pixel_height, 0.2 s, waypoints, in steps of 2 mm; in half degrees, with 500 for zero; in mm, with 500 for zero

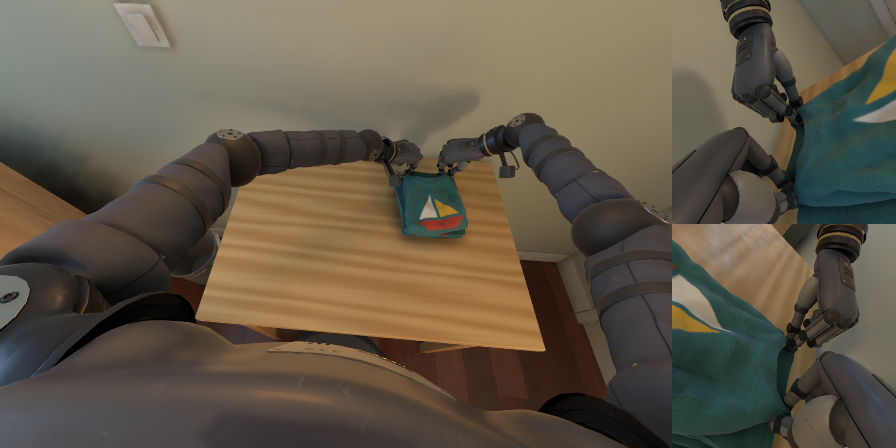R 326 584 501, 3 99 14, -96 0 26, 0, tips 15 40 125, 16 54 126, 6 45 63, -10 43 56, -22 41 51. L 215 588 510, 21 96 17, -90 25 -36, 0, tips 14 -40 125, 17 -52 126, 6 -45 63, -10 -43 56, -22 -41 51. Camera 1432, 0 87 49, 100 0 0

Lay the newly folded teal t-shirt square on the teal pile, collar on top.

R445172426497500488500t506541476i510457472m500500500r500500500l501499501 L406172422504500490500t508457475i509542473m500500500r500500500l501501501
